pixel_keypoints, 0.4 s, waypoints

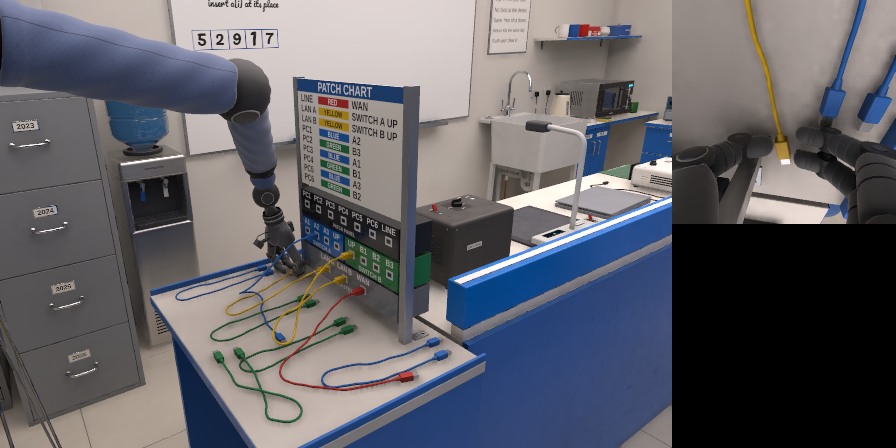R -134 147 1526, 24 87 42, -61 -20 76, 24, tips 0 -24 159, 15 22 160, -15 23 160. Base. Camera 1464, -2 -94 -34

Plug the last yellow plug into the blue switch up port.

R444520500458573502451568497t500501500i500492500m500495500 B500500500
